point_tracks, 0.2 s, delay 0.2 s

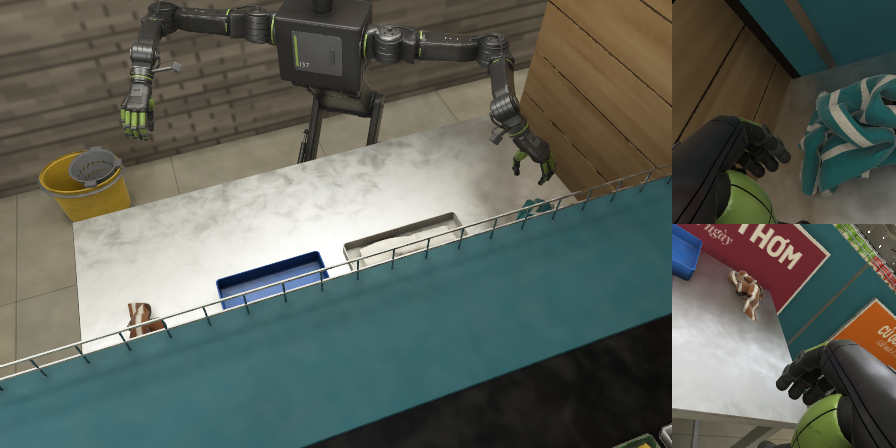R -556 -272 1688, -1 84 54, -9 54 -84, 49, tips 15 15 124, 21 79 125, 4 78 125, -13 79 122, -27 81 110. L 555 -138 1643, 9 67 74, -83 -36 43, 57, tips 15 -11 124, 21 -83 125, 4 -83 125, -12 -83 121, -28 -86 109. Base. Camera 2164, -2 -64 -77
0: (139.0, 91.3, 1.623)
1: (150.3, 125.9, 1.717)
2: (141.9, 135.4, 1.659)
3: (0.015, 0.015, 0.124)
4: (0.021, 0.079, 0.125)
5: (0.004, 0.078, 0.125)
6: (-0.013, 0.079, 0.122)
7: (-0.027, 0.081, 0.110)
10: (535.4, 142.5, 1.555)
11: (515.6, 170.5, 1.660)
12: (541.6, 179.1, 1.627)
13: (0.015, -0.011, 0.124)
14: (0.021, -0.083, 0.125)
15: (0.004, -0.083, 0.125)
16: (-0.012, -0.083, 0.121)
17: (-0.028, -0.086, 0.109)
base: (0.000, 0.000, 0.000)

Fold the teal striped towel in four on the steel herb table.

0: (138.9, 91.4, 1.623)
1: (150.4, 126.0, 1.716)
2: (141.9, 135.5, 1.659)
6: (-0.013, 0.080, 0.122)
7: (-0.027, 0.081, 0.109)
10: (542.8, 147.4, 1.555)
11: (522.1, 176.4, 1.655)
12: (547.4, 181.1, 1.635)
13: (0.015, -0.014, 0.124)
14: (0.021, -0.080, 0.125)
15: (0.004, -0.082, 0.125)
16: (-0.012, -0.081, 0.121)
17: (-0.028, -0.083, 0.109)
